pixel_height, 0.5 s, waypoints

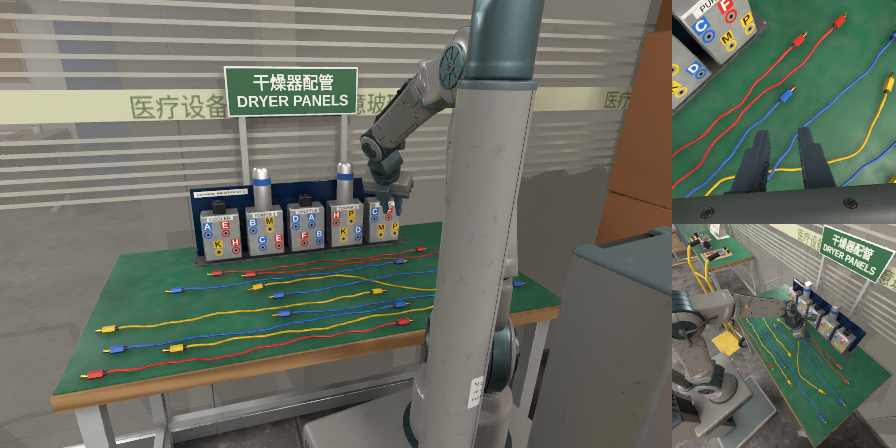R 147 335 985, 22 85 47, 90 0 -43, 24. Camera 535, 0 36 93, 100 -1 0

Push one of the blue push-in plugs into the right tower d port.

R396235102499566501500
